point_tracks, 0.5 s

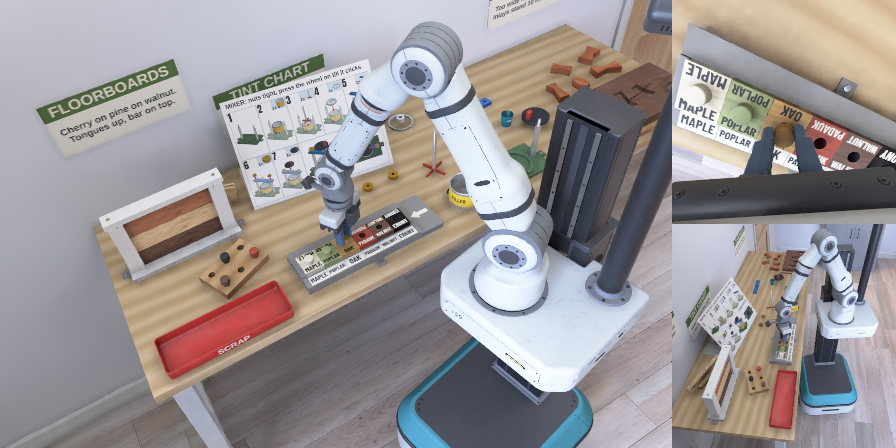R 19 32 1407, 10 67 74, 51 -67 54, 22. Base. Camera 1119, -10 -67 -73
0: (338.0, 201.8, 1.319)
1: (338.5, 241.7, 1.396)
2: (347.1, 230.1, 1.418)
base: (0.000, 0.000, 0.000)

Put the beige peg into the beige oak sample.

0: (338.5, 205.4, 1.327)
1: (341.1, 242.0, 1.410)
2: (345.5, 236.0, 1.422)
